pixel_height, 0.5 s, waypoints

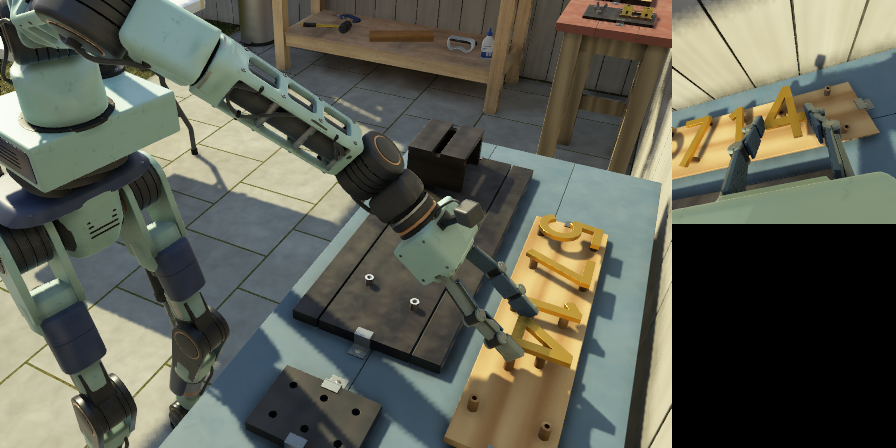R 232 567 542, 68 64 -35, -46 0 -89, 69. Base. Camera 633, 0 60 80, 100 0 0

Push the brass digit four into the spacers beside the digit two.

R493288092500500500490 B500500500
